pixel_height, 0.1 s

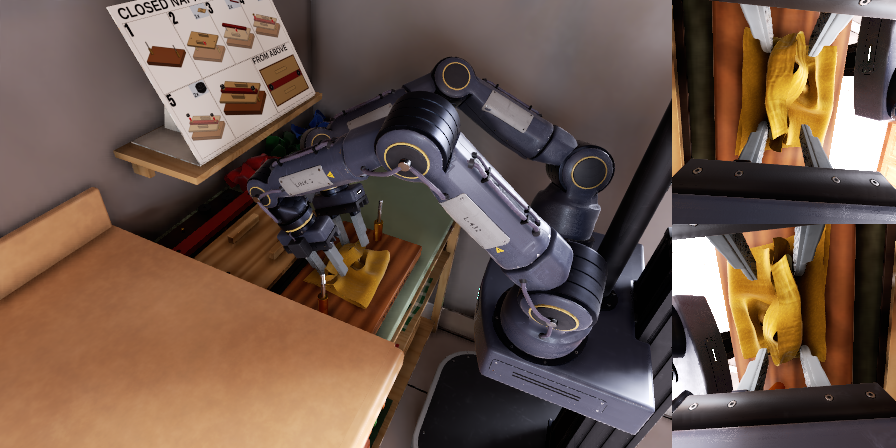R 48 624 748, 35 87 -35, -77 48 41, 40. L 0 624 657, 49 87 -8, 78 -48 -41, 40. Base. Camera 680, 1 61 79, 100 -1 0

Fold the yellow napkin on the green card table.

R355240058500500500500 L333269059500500500500 B500500500
